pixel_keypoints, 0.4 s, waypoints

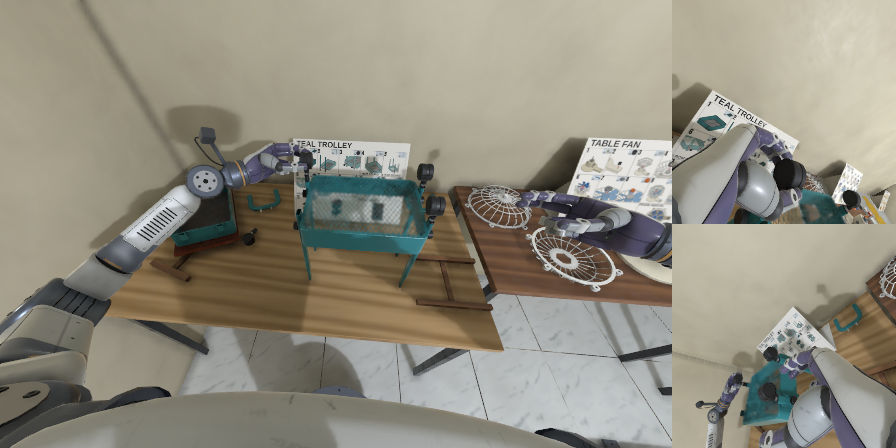R 359 -22 386, -100 -6 5, 8 -49 87, 79, tips 15 0 124, 24 93 125, 6 94 126, -10 40 66, -22 39 60. L -81 -156 551, 99 10 6, -4 75 -67, 33, tips 16 -22 124, 24 -70 125, 6 -71 125, -10 -43 56, -22 -41 51. Base. Head 5 49. Camera 678, 0 -65 -76

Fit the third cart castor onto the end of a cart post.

R779486500730501493686461505t500499500i500500500m500501500r500500500l500500500 L418397506466413516468400497t502474493i497514496m501513496r500501500l500500500 B500500500 E500500
